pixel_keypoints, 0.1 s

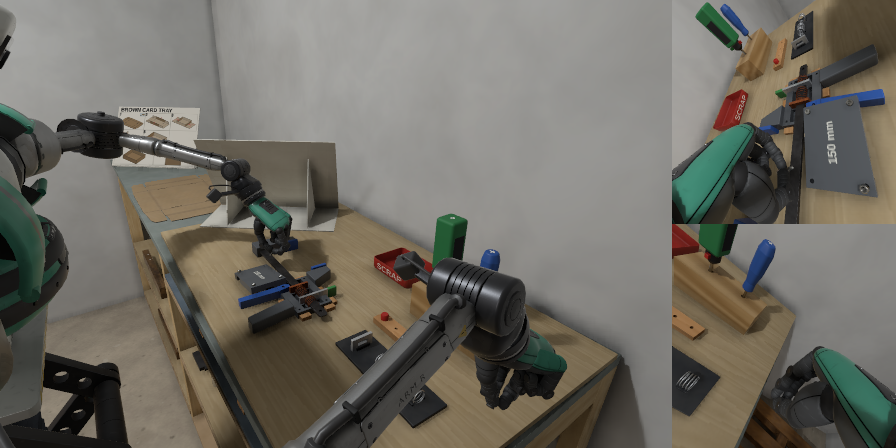R 198 212 478, -1 91 40, 84 -21 50, 0, tips 15 41 124, 23 50 125, 6 50 125, -10 41 61, -21 40 54. L -154 74 957, -2 89 45, -90 -22 39, 0, tips 18 -41 106, 19 -56 108, 7 -44 64, -10 -43 58, -22 -41 52. Base. Camera 508, 0 -92 -40

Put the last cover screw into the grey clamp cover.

R677636500t500503500i500498500m500499500r500500500l501500500 L433478496431541500441544500t500498498i500503499m500500500r500500500l500500501 B500500500
